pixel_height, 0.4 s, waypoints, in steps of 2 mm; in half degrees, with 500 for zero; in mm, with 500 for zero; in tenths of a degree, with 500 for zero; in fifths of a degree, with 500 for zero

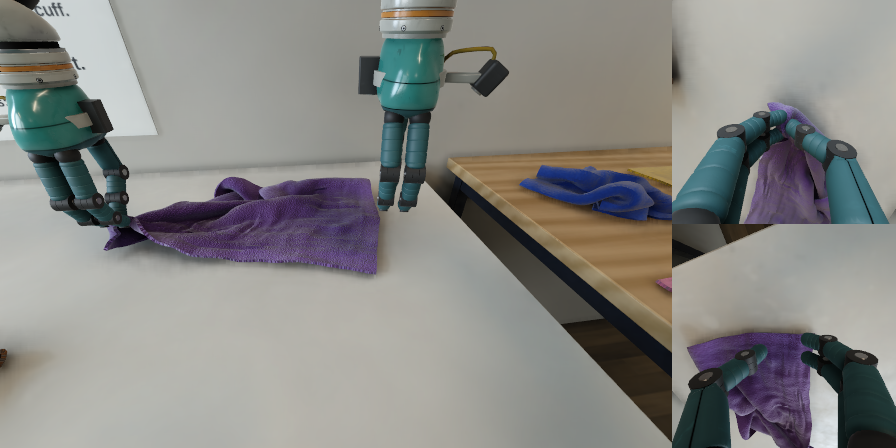R 69 144 289, 1 100 4, -11 4 -99, 37, tips 0 -27 145, 12 26 147, -12 27 147. L -284 182 289, -1 100 0, -12 0 99, 0, tips 0 10 146, 12 -5 146, -12 -6 148. Base. Head 7 34. Camera 1061, 0 56 83, 100 0 0

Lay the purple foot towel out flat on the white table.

R348237434496506501501t500499501i500500501m500500500 L111213440t500474485i500518491m500522488 B500500500 E499500
